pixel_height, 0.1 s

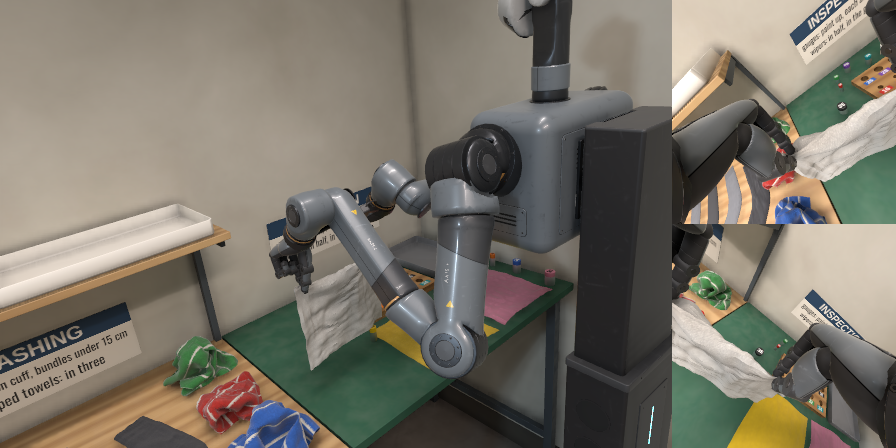R 4 473 1059, 0 100 0, -66 0 75, 0, tips 17 30 124, 23 44 123, 6 45 63, -14 43 56. L -143 472 943, 0 100 0, 65 0 -76, 0, tips 16 -27 123, 23 -43 122, 6 -45 63, -14 -43 56. Base. Camera 770, -4 34 94, 99 13 0

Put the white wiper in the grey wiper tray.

Rt501509498i500495498m500500500r500500500 L298283299500500500499t501497500i500503499m500500500r500500500
